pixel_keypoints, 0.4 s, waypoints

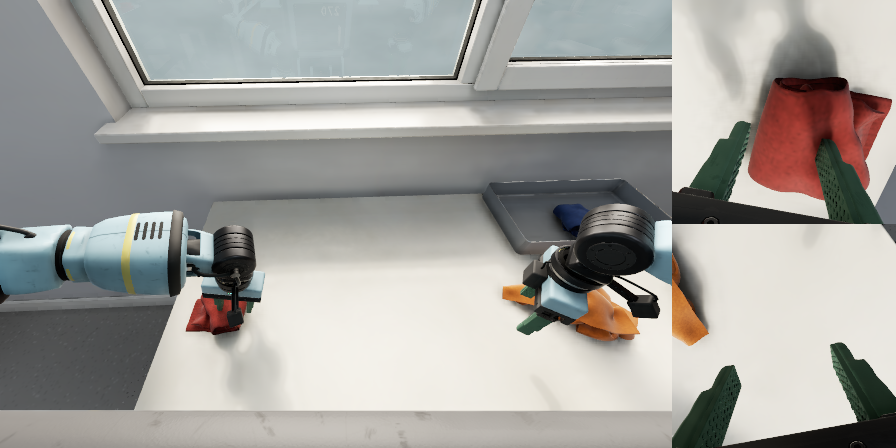R 356 159 498, 0 67 74, -49 65 -58, 70. L -228 185 605, -26 65 71, -97 -15 -21, 52. Base. Head 0 48. Camera 1378, 0 -67 -74

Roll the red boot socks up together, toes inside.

R730575500691597500687657500 L400588528385624526417628524 B500500500 E500500
